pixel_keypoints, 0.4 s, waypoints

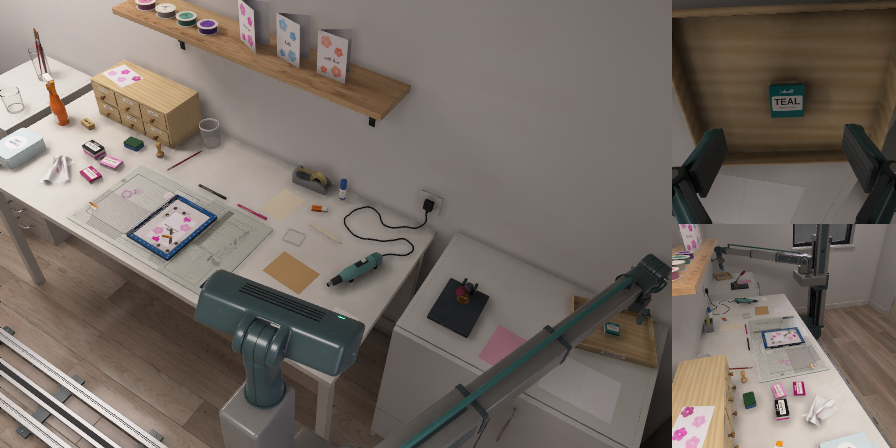R 865 285 1764, -5 69 72, 96 24 -16, 96. Base. Camera 2303, 6 -69 -72

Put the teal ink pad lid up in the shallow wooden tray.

R797593459759623461800638461
